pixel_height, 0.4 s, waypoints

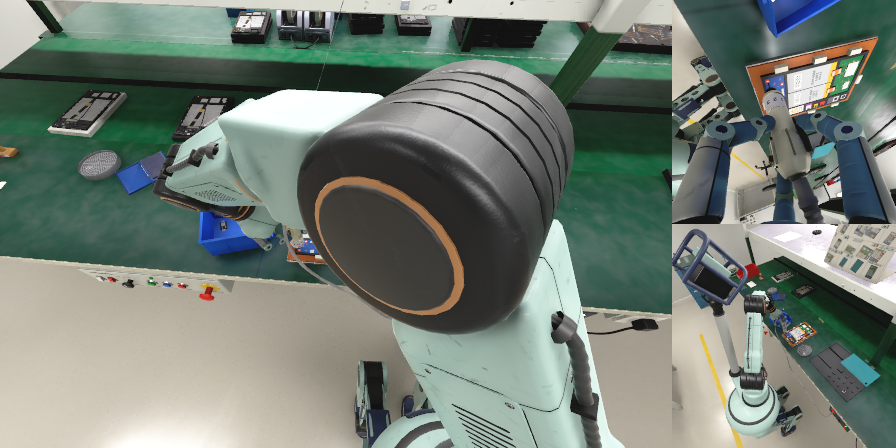R -93 510 305, 43 88 21, 59 -44 68, 30, tips 0 -19 144, 20 13 145, -22 14 145. Base. Head 5 58. Camera 636, 0 85 53, 100 0 0

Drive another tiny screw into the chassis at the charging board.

R291225139500500499485t499527485i464478470m541473461 B500500500
